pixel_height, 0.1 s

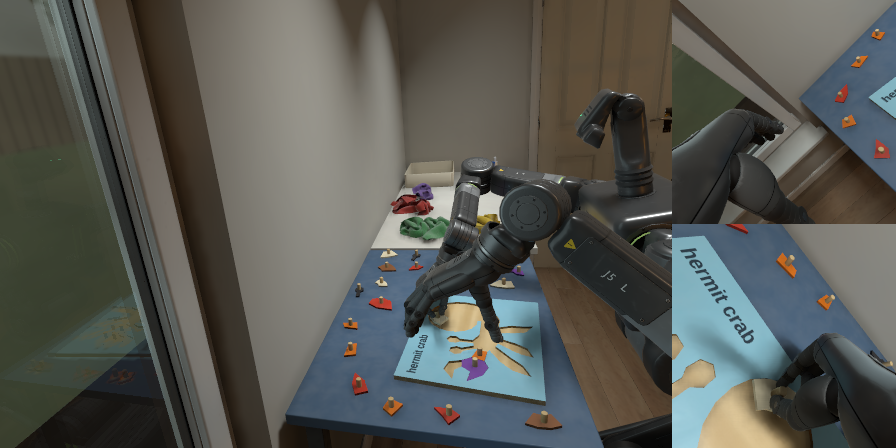R 209 597 992, 16 99 2, -99 16 2, 0, tips 15 37 124, 16 58 125, 6 45 63, -10 43 55, -22 42 51. L 140 357 543, 0 100 0, 89 0 -45, 96, tips 15 12 123, 21 -106 124, 4 -106 125, -13 -107 122, -28 -104 102. Base. Camera 639, -3 30 95, 99 11 0

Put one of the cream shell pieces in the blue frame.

R436311041500499500500t501513496i502488496m500500500r500499500l501500500 L454327282 B500500500
